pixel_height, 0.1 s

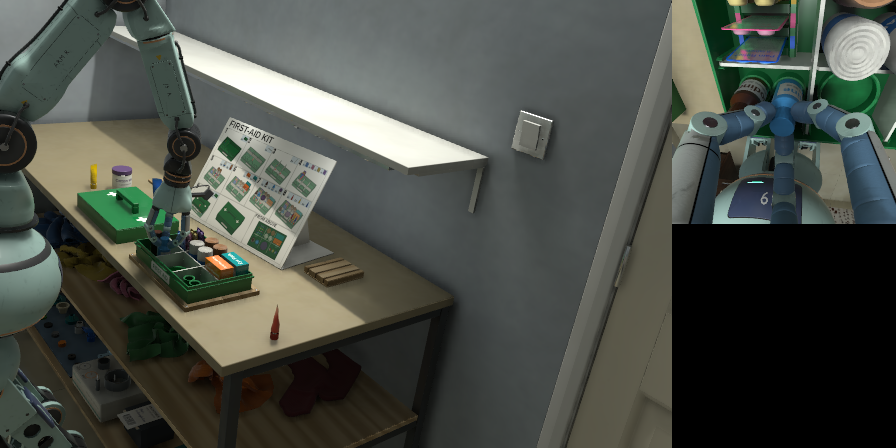R -305 706 1510, -13 99 5, 15 7 -99, 17, tips 0 -17 147, 14 7 147, -14 8 146. Base. Camera 779, 5 38 93, 99 -14 0

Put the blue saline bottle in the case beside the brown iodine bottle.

R164239073500500500485t500504498i496497498m502498499 B500500500
